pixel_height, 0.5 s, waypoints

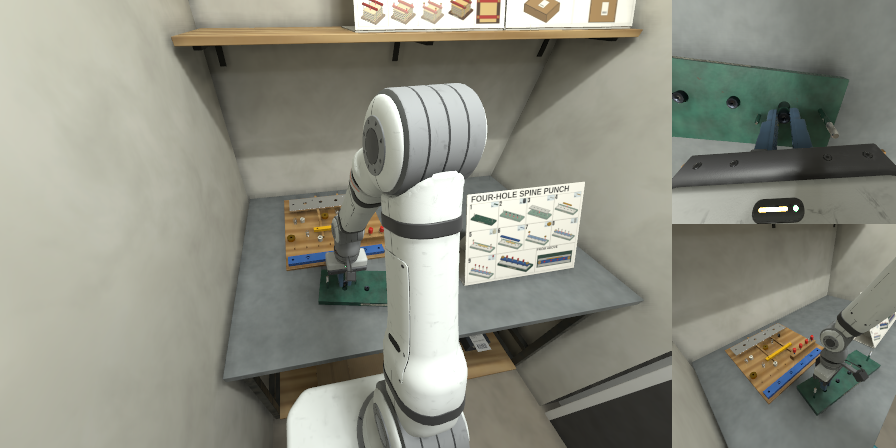R 28 634 437, -1 100 -1, -98 -1 -17, 15. Base. Camera 692, 0 67 74, 100 0 0

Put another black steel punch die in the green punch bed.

R344285037500500500490 B500500500
